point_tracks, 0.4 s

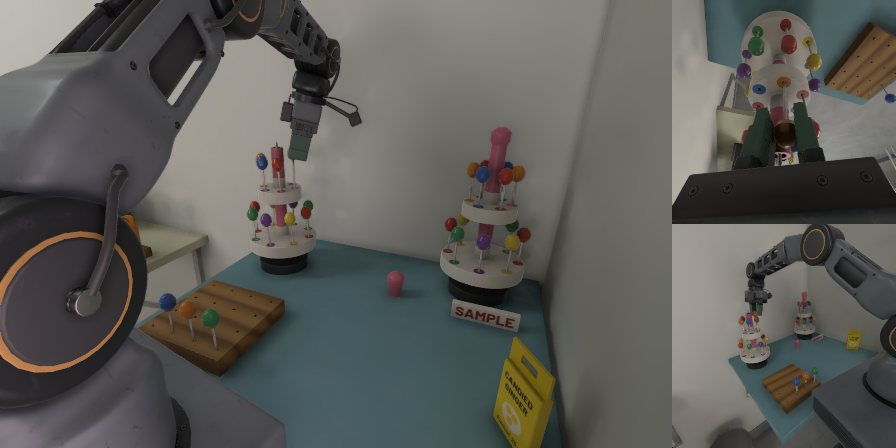R -80 -150 724, -24 91 35, 11 38 -92, 22. Base. Camera 385, -1 -93 -36
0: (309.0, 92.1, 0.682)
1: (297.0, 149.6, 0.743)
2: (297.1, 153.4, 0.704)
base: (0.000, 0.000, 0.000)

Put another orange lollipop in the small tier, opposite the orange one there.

0: (309.3, 97.6, 0.686)
1: (297.3, 154.7, 0.744)
2: (297.5, 158.1, 0.711)
